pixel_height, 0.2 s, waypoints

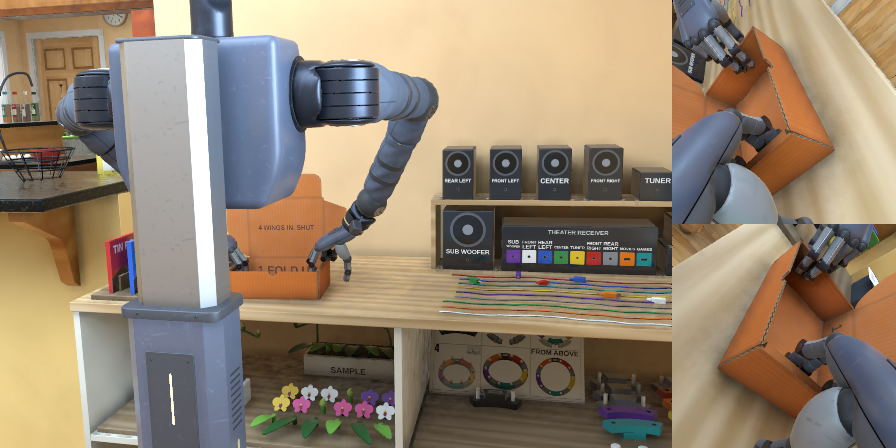R -23 429 1722, 2 98 20, -97 -3 24, 60, tips 15 9 125, 24 86 125, 5 82 125, -10 40 66, -22 39 60. L -294 430 1744, 4 98 21, -100 2 9, 61, tips 15 -8 124, 23 -85 125, 5 -83 125, -10 -40 66, -21 -39 60. Base. Camera 479, 0 17 99, 100 3 0

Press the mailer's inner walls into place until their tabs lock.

R332275049500501499512t500492500i500510500m500499498r500500500l500500500 L222276047500499501512t500507500i500490500m501502499r500500500l500500500 B500500500
